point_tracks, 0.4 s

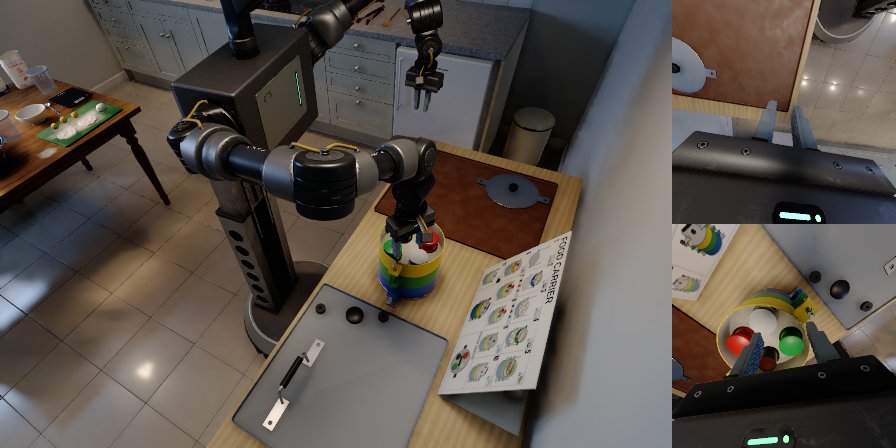R 183 58 978, 8 67 74, -88 40 -26, 60. L 286 -394 1290, 7 66 75, -83 -38 41, 22. Base. Camera 1013, -7 -66 -75
0: (410.0, 213.5, 0.889)
1: (419.8, 239.4, 0.988)
2: (393.8, 252.3, 0.968)
10: (424.1, 71.2, 1.200)
11: (414.7, 103.9, 1.298)
12: (426.1, 107.0, 1.281)
base: (0.000, 0.000, 0.000)

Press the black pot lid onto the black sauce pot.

0: (372.4, 236.2, 0.884)
1: (386.7, 261.0, 0.981)
2: (357.9, 271.5, 0.966)
10: (423.8, 71.2, 1.199)
11: (414.4, 103.8, 1.297)
12: (425.9, 106.9, 1.280)
